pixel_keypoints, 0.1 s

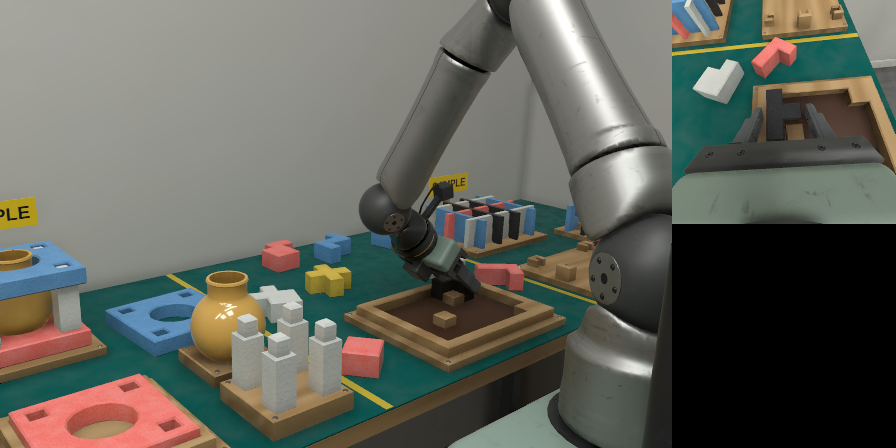R 201 91 1169, 58 51 64, 63 22 -75, 61. Base. Camera 440, 2 -96 -27

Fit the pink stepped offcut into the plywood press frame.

R583514496 B500500500
